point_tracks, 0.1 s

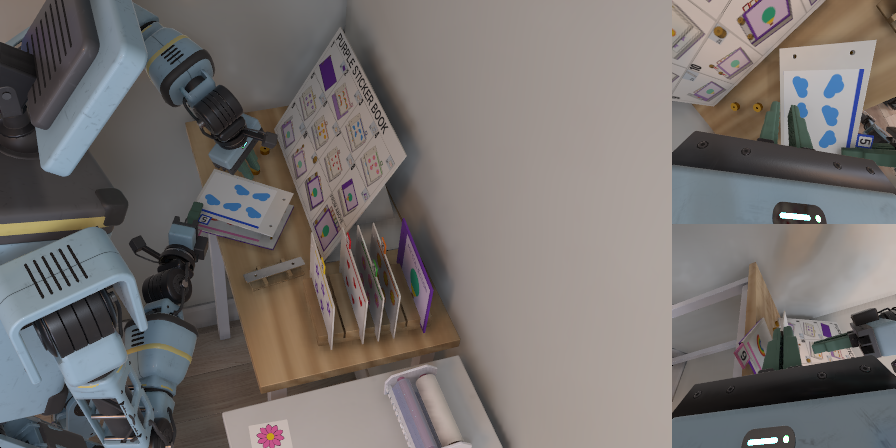R -284 -29 1753, 16 -73 67, 12 -66 -74, 2. L -175 -112 1763, 21 47 86, -52 79 -31, 13. Base. Camera 2154, 4 -68 -73
0: (179.5, 253.0, 1.673)
1: (196.1, 212.5, 1.761)
2: (196.1, 205.3, 1.745)
10: (231.8, 135.7, 1.660)
11: (245.4, 174.8, 1.757)
12: (254.4, 162.2, 1.768)
base: (0.000, 0.000, 0.000)

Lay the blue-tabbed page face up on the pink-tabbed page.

0: (180.4, 254.9, 1.677)
1: (197.0, 214.0, 1.764)
2: (196.9, 207.4, 1.749)
